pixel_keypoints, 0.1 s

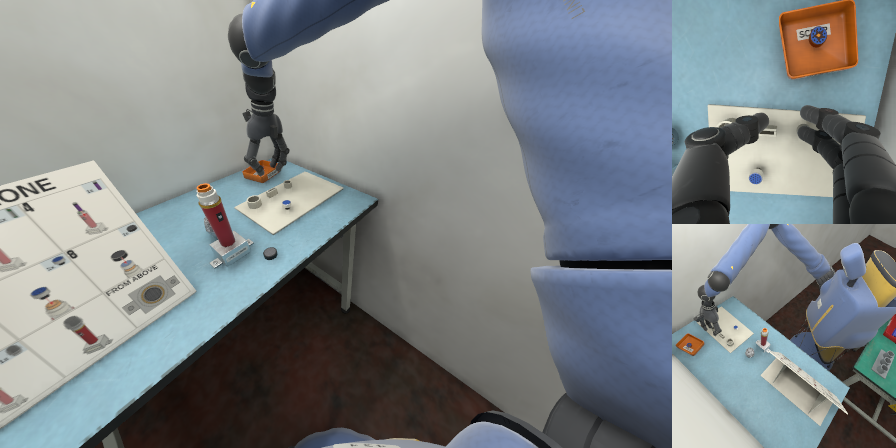R -228 -192 754, -13 68 72, 63 -50 59, 39, tips 0 -32 177, 15 30 178, -15 30 178. Base. Camera 1194, 0 -76 -65

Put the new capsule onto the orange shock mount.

R431370453428430449446419456t500500500i500500500m500500500 B500500500
